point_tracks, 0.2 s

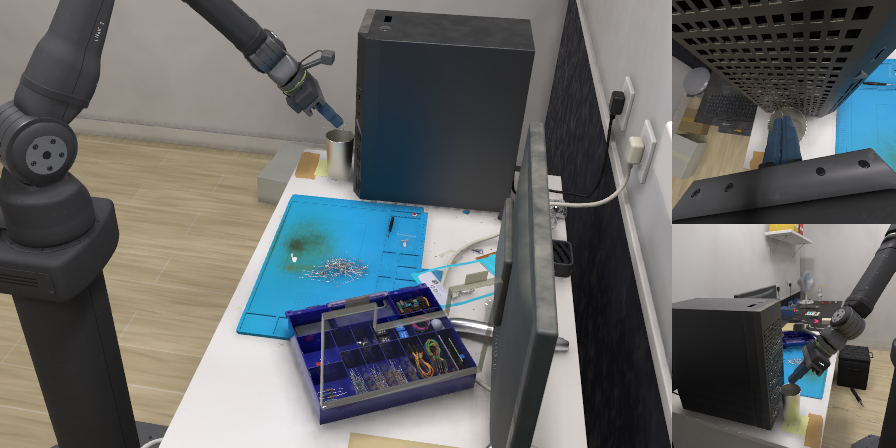R 1 -226 1603, 65 55 52, 17 56 -81, 1. Camera 1618, 1 -82 -57
0: (298.1, 83.5, 1.541)
1: (334.5, 117.3, 1.612)
2: (336.1, 121.5, 1.595)

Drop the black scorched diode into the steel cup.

0: (297.1, 86.3, 1.543)
1: (335.2, 118.3, 1.613)
2: (336.8, 122.5, 1.596)
